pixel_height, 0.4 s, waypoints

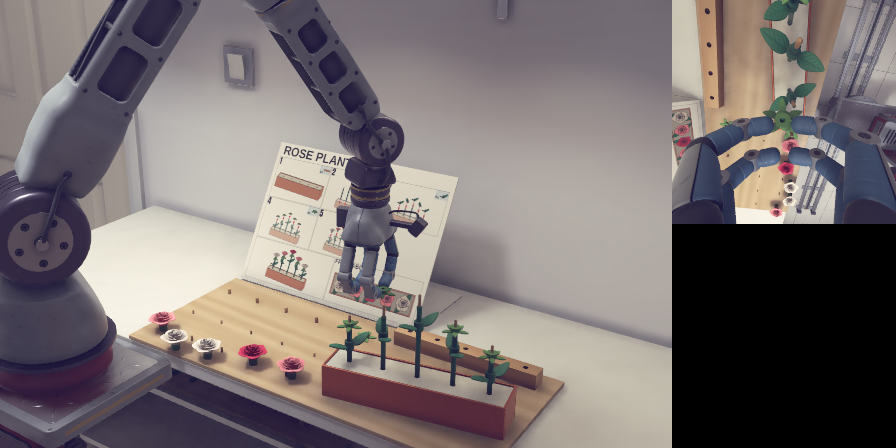R 49 615 1263, -1 100 0, -41 -1 -91, 16, tips 19 -17 131, 18 15 132, -18 12 130, -18 -12 130. Base. Camera 802, 0 37 93, 100 0 0

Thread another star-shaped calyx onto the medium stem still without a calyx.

R368292186500500500485t500502499i500497498m500500500r500501500 B500500500
